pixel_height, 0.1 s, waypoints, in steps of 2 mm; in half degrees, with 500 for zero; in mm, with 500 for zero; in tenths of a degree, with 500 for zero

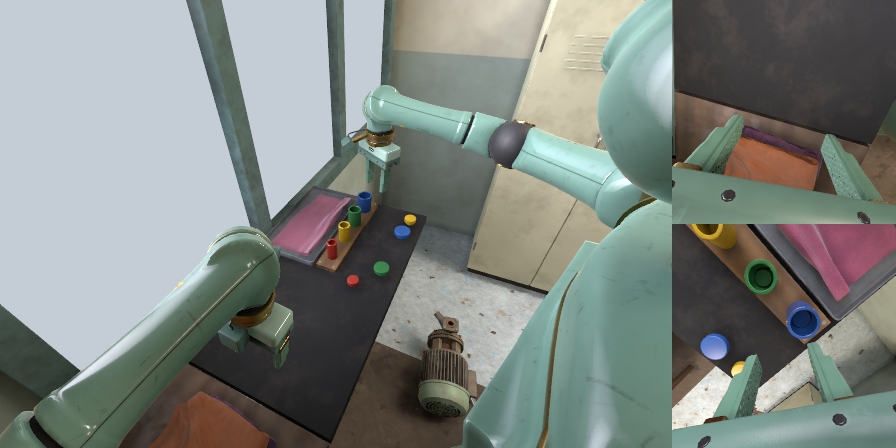R 90 482 731, -1 100 1, -55 -1 83, 48. L -147 470 260, -15 99 8, 89 17 -43, 80. Base. Camera 1377, -3 65 76, 100 4 0

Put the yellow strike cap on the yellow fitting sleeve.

R405202425499500499500 L255344454500500500500 B500500500
